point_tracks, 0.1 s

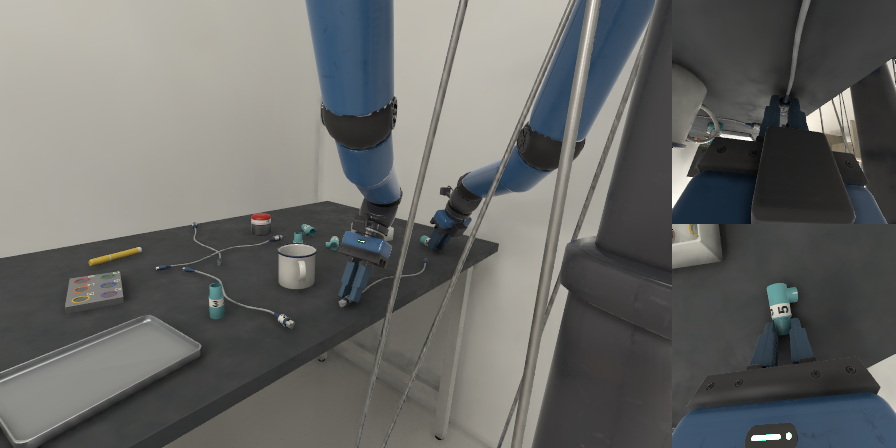R 297 59 1093, -24 70 67, 91 -7 40, 21. L 29 143 756, -33 93 -16, 82 20 -54, 15. Base. Camera 361, 5 -96 -27
0: (453.8, 214.0, 1.013)
1: (429.6, 243.7, 1.085)
2: (440.7, 242.4, 1.102)
10: (367.6, 238.1, 0.775)
11: (356.2, 295.6, 0.746)
12: (341.9, 290.4, 0.765)
base: (0.000, 0.000, 0.000)

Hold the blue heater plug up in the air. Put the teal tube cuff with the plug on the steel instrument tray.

0: (453.8, 214.0, 1.013)
1: (432.4, 243.3, 1.089)
2: (438.0, 242.7, 1.097)
10: (367.6, 238.0, 0.774)
11: (353.1, 294.5, 0.750)
12: (344.9, 291.5, 0.761)
